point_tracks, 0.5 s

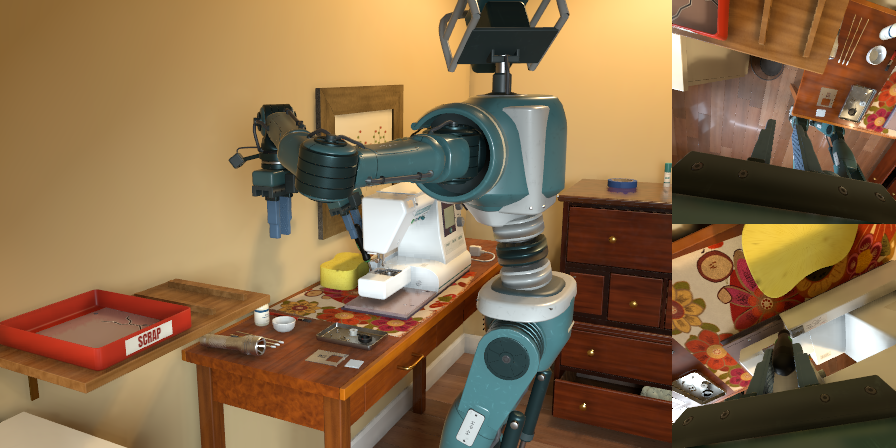R 61 24 1962, 34 92 19, 59 -36 72, 25. L -107 12 1318, 1 98 22, 48 -20 85, 24. Base. Camera 1382, -2 -98 -21
0: (342.0, 192.4, 1.940)
1: (351.6, 234.2, 1.946)
2: (360.5, 228.4, 1.979)
10: (277.3, 167.1, 1.292)
11: (285.5, 226.7, 1.337)
12: (272.8, 231.4, 1.299)
base: (0.000, 0.000, 0.000)

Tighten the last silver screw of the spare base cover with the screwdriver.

0: (342.5, 193.9, 1.939)
1: (355.8, 233.8, 1.953)
2: (357.4, 231.7, 1.971)
10: (277.5, 167.3, 1.292)
11: (285.7, 226.8, 1.337)
12: (272.9, 231.6, 1.299)
